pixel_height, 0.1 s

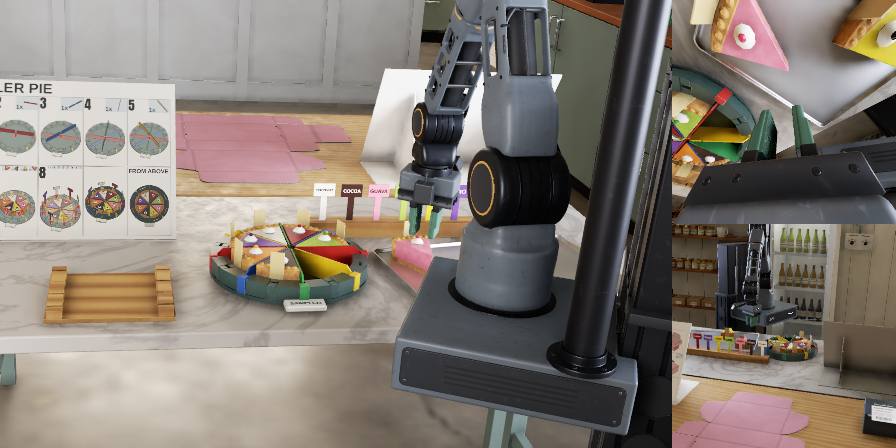R 201 611 1609, -1 100 0, 94 1 -34, 22. Base. Camera 721, 3 36 93, 100 -8 0

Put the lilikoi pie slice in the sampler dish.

R454224110500546499500 B500500500
